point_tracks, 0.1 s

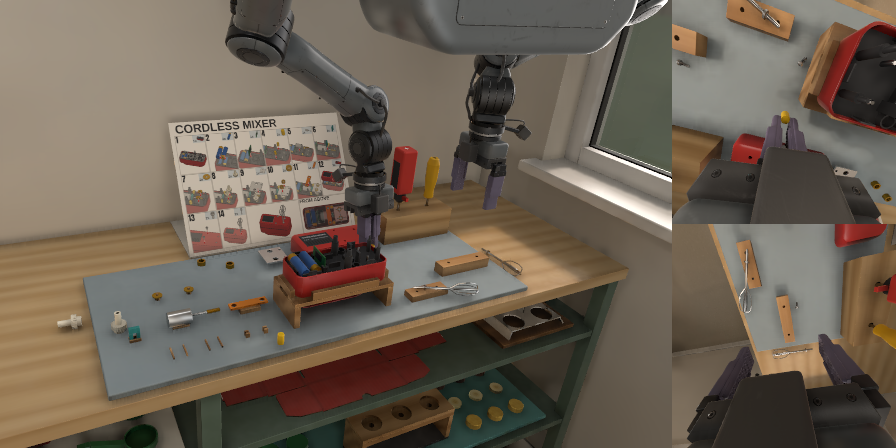R 287 -64 1182, -8 89 44, -46 -42 78, 94. L 69 38 1204, 0 94 34, -83 19 -52, 10. Base. Camera 642, 7 -89 -44
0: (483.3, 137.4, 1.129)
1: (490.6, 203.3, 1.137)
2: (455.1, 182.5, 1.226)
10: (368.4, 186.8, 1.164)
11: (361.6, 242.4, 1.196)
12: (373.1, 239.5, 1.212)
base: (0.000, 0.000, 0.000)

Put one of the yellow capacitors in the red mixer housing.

0: (483.2, 137.3, 1.129)
1: (490.6, 203.1, 1.137)
2: (455.2, 182.4, 1.226)
10: (366.5, 167.8, 1.134)
11: (359.6, 225.2, 1.167)
12: (370.5, 223.3, 1.179)
